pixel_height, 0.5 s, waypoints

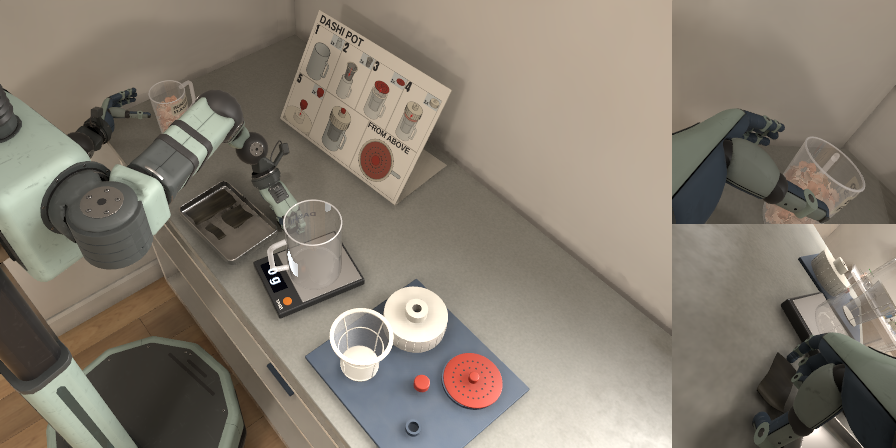R -108 1126 900, 0 100 1, 65 1 -76, 43, tips 11 1 97, 12 78 97, 5 36 62, -8 34 56. L -476 999 1168, 84 18 51, 52 -1 -85, 81, tips 12 11 103, 18 -89 104, 3 -90 106, -11 -90 102. Base. Camera 1130, 0 78 62, 100 0 0

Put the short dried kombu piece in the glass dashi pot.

R288225000499500500473t502511494i501489494m500500501r500500500 L139102131500500500500t500500500i500500500m500500500 B500500500
